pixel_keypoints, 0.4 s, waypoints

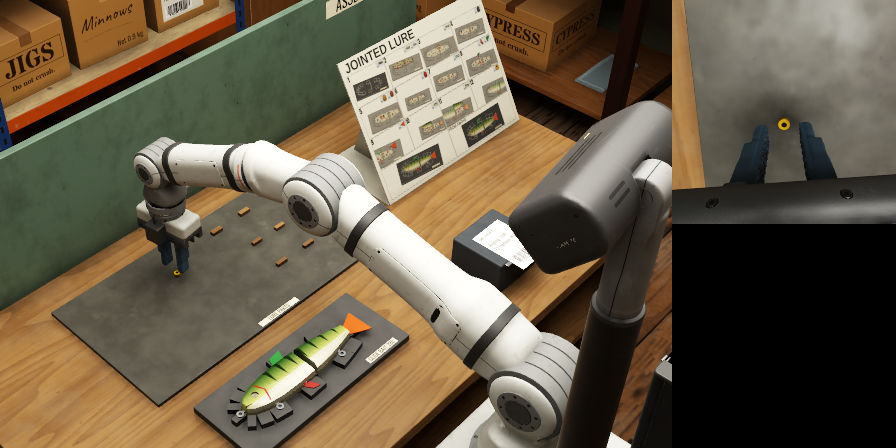R -292 68 1849, 1 76 65, 82 37 -43, 28. Base. Camera 1312, 0 -75 -66

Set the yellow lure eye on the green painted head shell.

R333490507331556506350571506 B500500500
